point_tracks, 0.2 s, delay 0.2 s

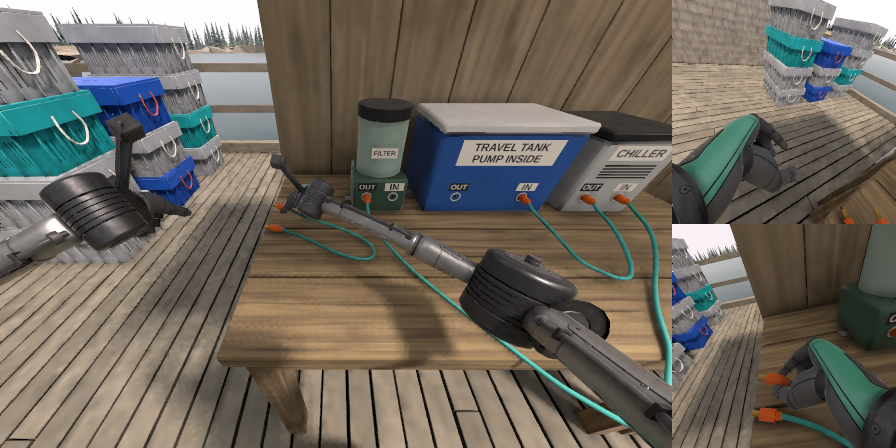R -138 -46 628, -67 37 64, 38 -58 72, 5, tips 15 33 125, 16 61 125, 7 45 63, -10 42 56, -22 42 51. L -317 -25 439, 14 7 99, 98 11 -15, 16, tips 15 -25 124, 16 -69 125, 6 -43 74, -10 -41 66, -21 -39 59. Base. Head 0 30. Camera 423, 0 -78 -63
0: (311.4, 186.3, 0.551)
1: (283.2, 209.0, 0.619)
2: (288.0, 204.3, 0.637)
3: (0.015, 0.033, 0.125)
4: (0.016, 0.061, 0.125)
5: (0.007, 0.045, 0.063)
6: (-0.010, 0.042, 0.056)
7: (-0.022, 0.042, 0.051)
10: (101.5, 199.6, 0.320)
11: (181.2, 210.9, 0.436)
12: (165.2, 209.1, 0.441)
13: (0.015, -0.025, 0.124)
14: (0.016, -0.069, 0.125)
15: (0.006, -0.043, 0.074)
16: (-0.010, -0.041, 0.066)
17: (-0.021, -0.039, 0.059)
base: (0.000, 0.000, 0.000)
head: (0.000, 0.515)

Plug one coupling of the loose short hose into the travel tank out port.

0: (321.6, 177.8, 0.498)
1: (295.7, 198.0, 0.587)
2: (301.3, 194.9, 0.599)
3: (0.020, 0.066, 0.109)
4: (0.022, 0.030, 0.110)
6: (-0.011, 0.043, 0.056)
7: (-0.021, 0.042, 0.051)
10: (101.4, 199.6, 0.320)
11: (181.2, 210.9, 0.436)
12: (165.1, 209.1, 0.441)
14: (0.015, -0.068, 0.125)
